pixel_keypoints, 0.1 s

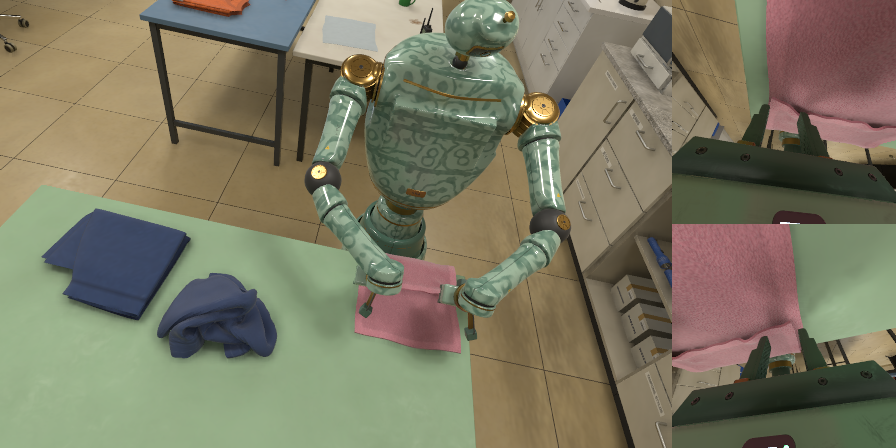R 98 154 1116, -5 18 98, -98 -21 -1, 40. L 312 202 1116, -3 19 98, -98 -21 1, 40. Base. Camera 1756, 14 -66 -74

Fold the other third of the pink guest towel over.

R544578481546593479524586480 L630606481604612480625619480
